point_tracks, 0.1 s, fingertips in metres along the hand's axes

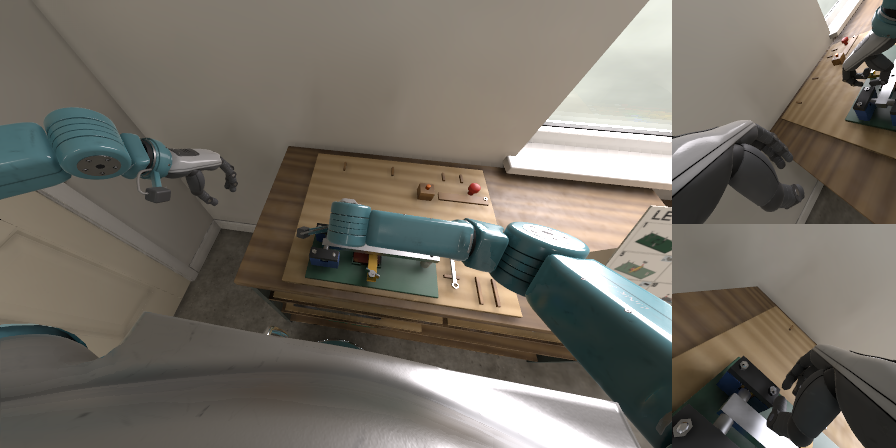R 23 15 594, 0 54 84, 16 -83 53, 5, tips 18 33 106, 18 61 108, 7 43 74. L -258 -70 503, 0 53 85, -49 74 -46, 33, tips 15 -23 124, 23 -70 126, 7 -71 126. Base. Camera 587, 0 -53 -85
0: (345.3, 200.4, 0.493)
1: (342.9, 232.5, 0.588)
2: (344.2, 224.7, 0.601)
3 thumb: (0.018, 0.033, 0.106)
4 index: (0.018, 0.061, 0.108)
5 middle: (0.007, 0.043, 0.074)
10: (191.4, 148.2, 0.402)
11: (211.6, 199.9, 0.491)
12: (228.9, 184.0, 0.516)
13 thumb: (0.015, -0.023, 0.124)
14 index: (0.023, -0.070, 0.126)
15 middle: (0.007, -0.071, 0.126)
base: (0.000, 0.000, 0.000)

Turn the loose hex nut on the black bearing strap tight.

0: (335.3, 198.2, 0.496)
1: (334.5, 230.5, 0.591)
2: (336.0, 222.8, 0.604)
3 thumb: (0.017, 0.033, 0.106)
4 index: (0.018, 0.062, 0.108)
5 middle: (0.006, 0.043, 0.074)
10: (191.2, 148.3, 0.402)
11: (211.4, 199.9, 0.491)
12: (228.7, 184.0, 0.516)
13 thumb: (0.015, -0.022, 0.124)
